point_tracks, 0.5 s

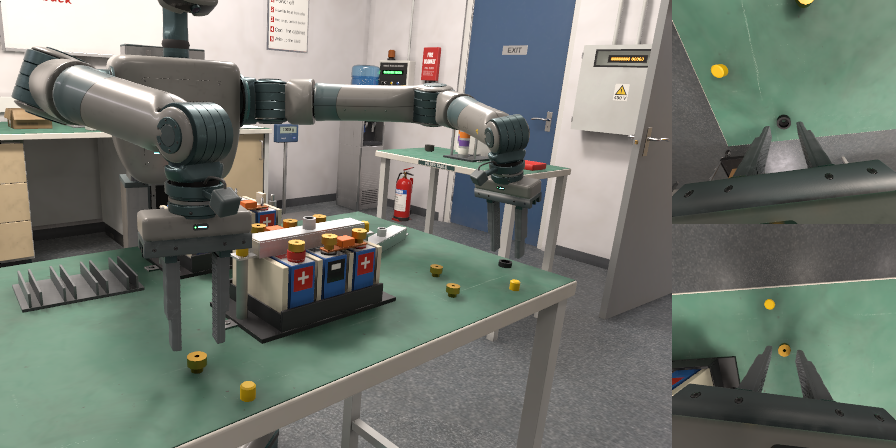R -179 144 687, -5 96 26, -88 8 -47, 44. L 376 53 1166, 14 89 42, -68 -23 70, 47. Base. Camera 378, 5 -96 -26
0: (195.2, 245.6, 0.656)
1: (220.8, 329.9, 0.702)
2: (171.1, 338.4, 0.672)
10: (506.1, 197.0, 1.116)
11: (492.7, 243.1, 1.190)
12: (520.3, 251.0, 1.143)
base: (0.000, 0.000, 0.000)

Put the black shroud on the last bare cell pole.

0: (194.9, 245.6, 0.656)
1: (220.6, 329.9, 0.702)
2: (170.9, 338.5, 0.672)
10: (504.0, 207.7, 1.122)
11: (490.9, 253.0, 1.196)
12: (518.3, 261.2, 1.149)
